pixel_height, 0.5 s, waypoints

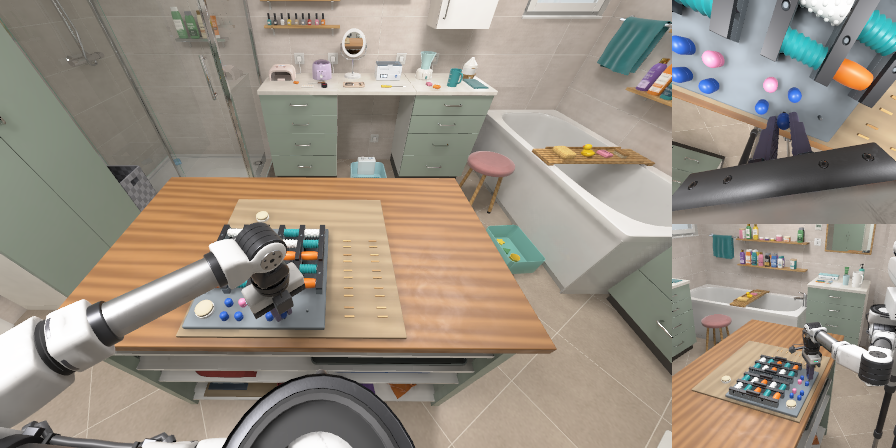R -121 530 258, 0 100 -1, 80 0 60, 16. Base. Camera 586, 0 70 71, 100 0 0

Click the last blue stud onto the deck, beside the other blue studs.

R282313048501499501484 B500500500
